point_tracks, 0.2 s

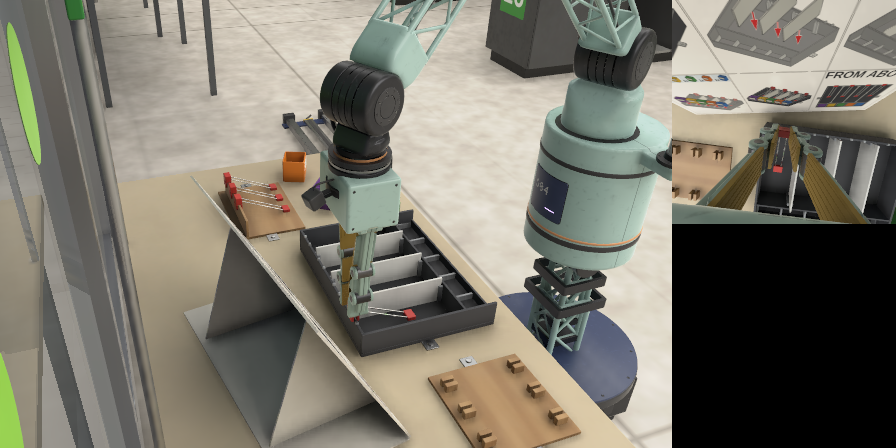R 29 117 1056, -2 84 53, -35 -51 79, 21. Camera 754, 1 -85 -53
0: (355.6, 233.6, 0.992)
1: (357.8, 303.5, 1.040)
2: (348.5, 288.5, 1.072)

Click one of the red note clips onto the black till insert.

0: (355.5, 240.0, 0.998)
1: (355.3, 305.3, 1.054)
2: (350.7, 297.9, 1.070)
